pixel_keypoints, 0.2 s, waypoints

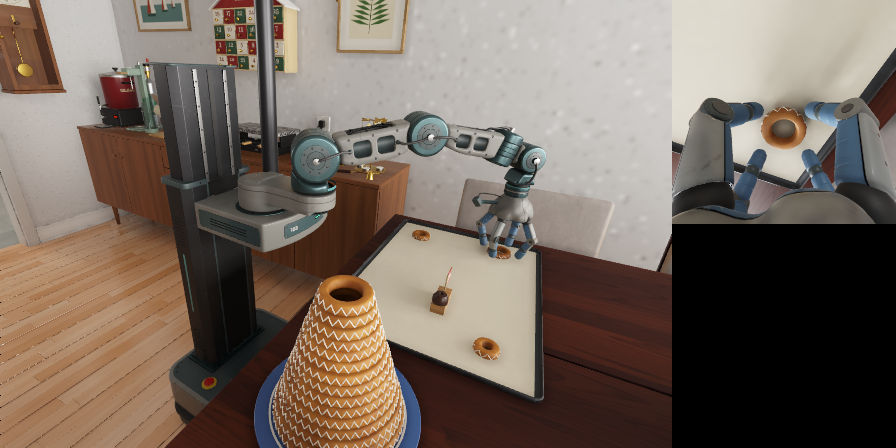R 477 65 984, -4 91 42, 74 -25 62, 80, tips 0 -49 158, 50 0 158, 0 50 158, -50 0 158. Base. Camera 478, 4 -91 -41

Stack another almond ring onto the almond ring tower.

R672478503656541509668529496t500512500i488500500m500488500r512500500 B500500500
